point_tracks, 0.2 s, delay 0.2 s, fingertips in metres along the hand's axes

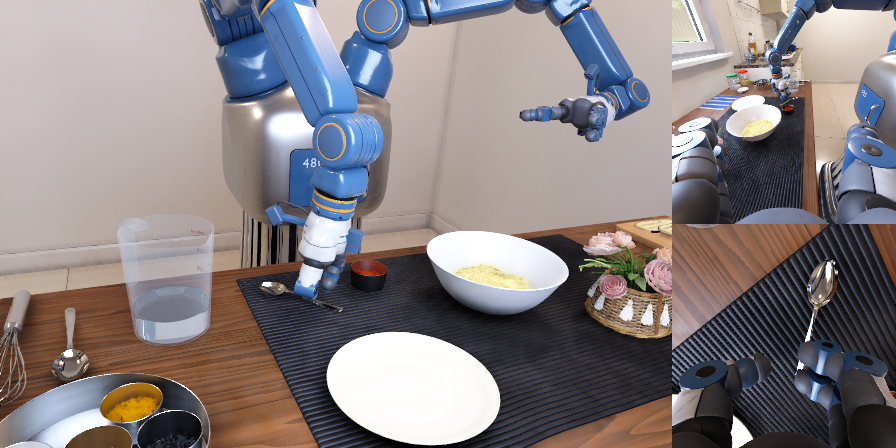R -31 89 752, -22 91 37, 26 -31 92, 22, tips 0 -23 108, 15 21 109, -15 21 109. L 432 -199 997, -83 30 -48, -56 -32 77, 115, tips 0 72 116, 15 -71 117, -15 -71 117. Camera 411, 6 -93 -36
0: (331.1, 208.6, 0.708)
1: (309.2, 290.6, 0.733)
2: (317.6, 278.6, 0.771)
3 thumb: (0.000, -0.023, 0.108)
4 index: (0.015, 0.021, 0.109)
5 middle: (-0.015, 0.021, 0.109)
10: (596.7, 107.4, 1.054)
11: (530.4, 114.2, 1.049)
12: (593.0, 125.6, 0.946)
13 thumb: (0.000, 0.072, 0.116)
14 index: (0.015, -0.071, 0.117)
15 middle: (-0.015, -0.071, 0.117)

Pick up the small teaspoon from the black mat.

0: (329.3, 203.0, 0.729)
1: (306.3, 281.6, 0.758)
2: (318.7, 271.1, 0.794)
10: (596.7, 107.5, 1.055)
11: (530.4, 114.3, 1.049)
12: (592.9, 125.6, 0.946)
